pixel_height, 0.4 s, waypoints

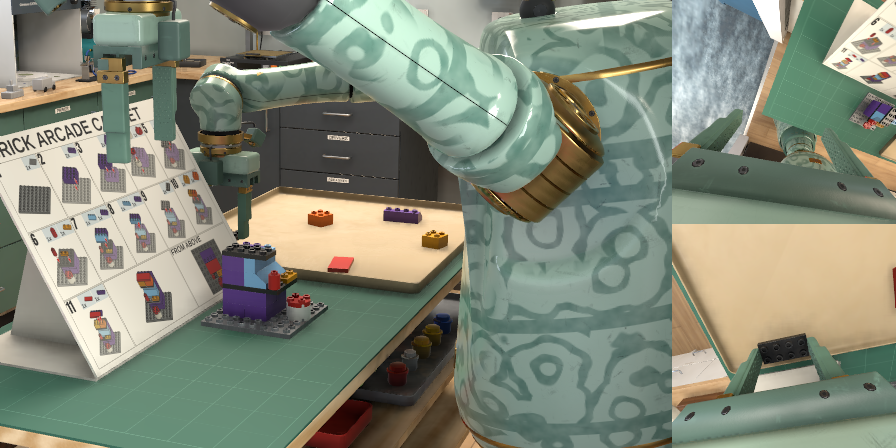R -172 445 1682, 0 100 -1, 93 0 -36, 63. L -183 193 1063, 0 100 0, 20 0 98, 110. Base. Camera 499, 0 25 97, 100 -1 0

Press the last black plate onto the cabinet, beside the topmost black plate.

R255199100500500500490 L142138306 B500500500
